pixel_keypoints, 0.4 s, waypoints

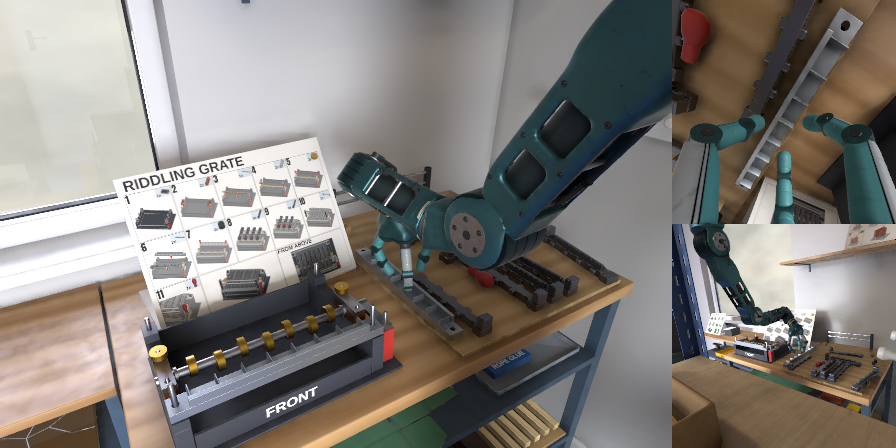R 135 94 887, 14 84 52, -87 35 -34, 52, tips 0 -35 152, 29 17 152, -29 17 153. Base. Camera 562, -1 -89 -46

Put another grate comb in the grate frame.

R561517521581581520550603519t500500500i500500500m500500500 B500500500
